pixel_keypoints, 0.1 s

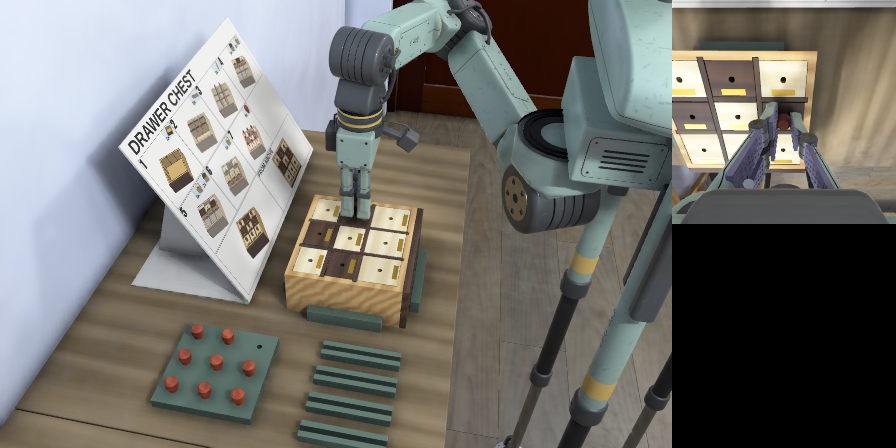R 33 -34 994, 0 76 65, 21 -63 74, 14. Base. Camera 720, 0 -76 -65

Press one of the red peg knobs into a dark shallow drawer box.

R522365497518471500522456495 B500500500
